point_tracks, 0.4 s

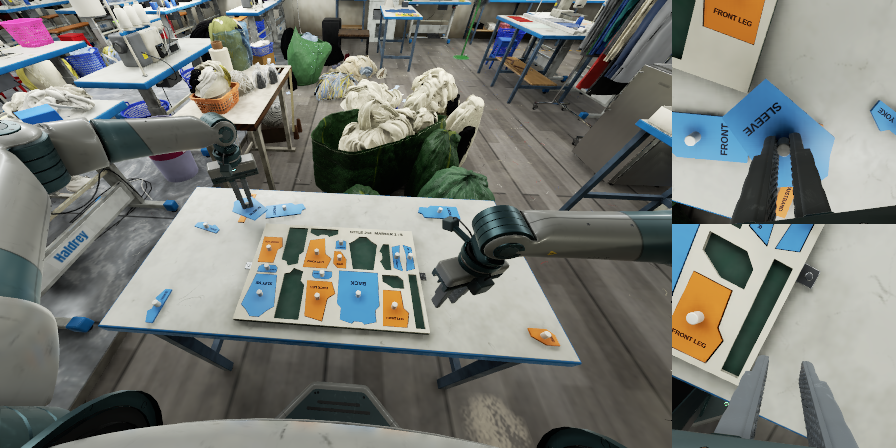R 267 184 573, 0 66 75, 97 -19 17, 32. L -300 -69 787, 0 66 75, -91 31 -27, 13. Base. Head 4 49. Camera 626, 0 -66 -75
0: (464.1, 273.8, 0.483)
1: (434.2, 300.7, 0.569)
2: (453.1, 295.4, 0.578)
10: (234.6, 173.5, 0.697)
11: (241.1, 204.0, 0.783)
12: (250.9, 201.2, 0.792)
base: (0.000, 0.000, 0.000)
head: (0.067, 0.850)

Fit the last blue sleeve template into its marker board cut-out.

0: (500.4, 280.1, 0.475)
1: (464.7, 306.5, 0.560)
2: (483.4, 301.1, 0.569)
10: (267.4, 182.6, 0.668)
11: (272.5, 212.0, 0.757)
12: (278.7, 211.3, 0.759)
head: (0.065, 0.850)
